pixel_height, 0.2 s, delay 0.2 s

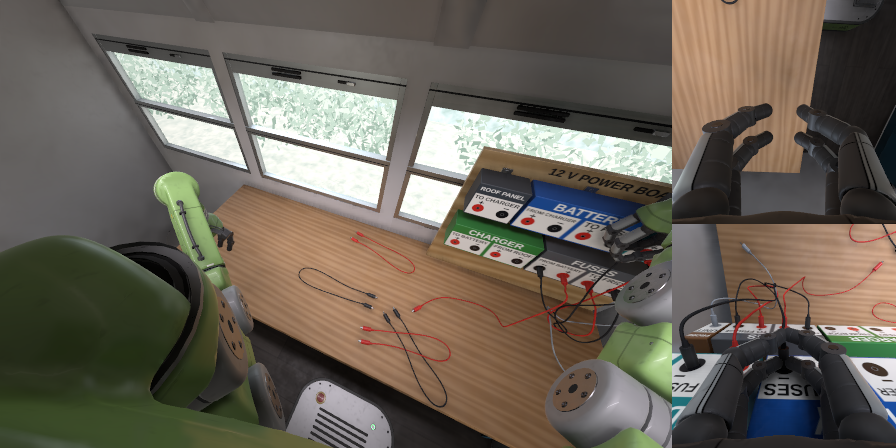R 655 446 293, 0 100 -1, -93 1 36, 0, tips 18 -2 146, 18 6 147, -18 8 144, -18 -10 145. L -365 605 399, 0 100 0, -38 0 -92, 26, tips 18 21 147, 18 -21 147, -18 -21 147, -18 21 147. Base. Camera 827, 0 76 64, 100 0 0

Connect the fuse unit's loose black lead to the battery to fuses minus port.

R622252383499500501530t500479501i500518500m500514502r500488502 L218250223500500500499t500499500i500500500m500500500r500500500 B500500500
